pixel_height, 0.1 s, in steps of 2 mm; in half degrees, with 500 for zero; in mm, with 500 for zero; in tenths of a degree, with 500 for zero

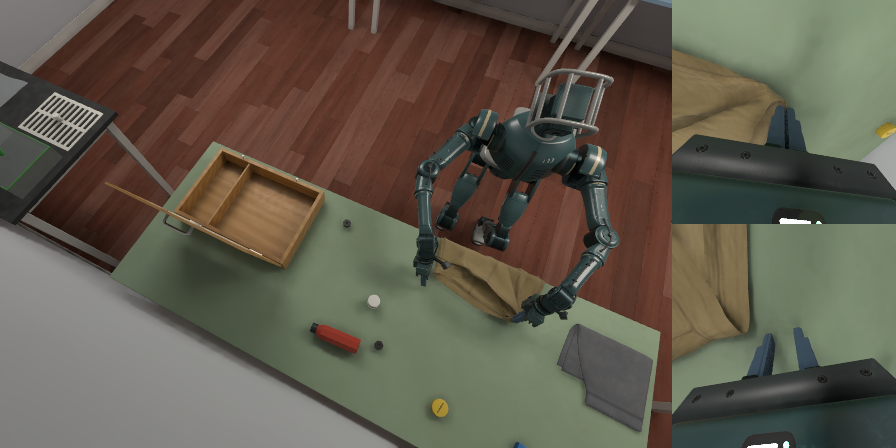R 343 1413 371, 12 88 -45, -42 -37 -83, 28. L 674 1389 210, -32 93 -19, -48 -34 -81, 2. Base. Camera 2235, -1 91 40, 100 1 0

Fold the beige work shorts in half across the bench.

R424279411 L516318423500500500498 B500500500
